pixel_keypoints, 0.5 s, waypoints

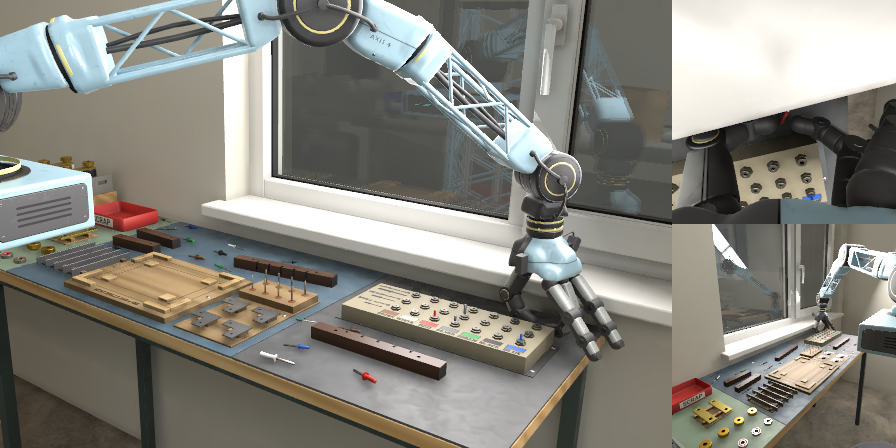R 354 184 1213, 4 96 28, 60 20 -77, 15, tips 0 -21 158, 30 125 156, 0 18 160, -30 125 157. Camera 509, 2 -96 -27

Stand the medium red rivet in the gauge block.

R704564501694657499708665504t500504500i500500500m500496500r500500500
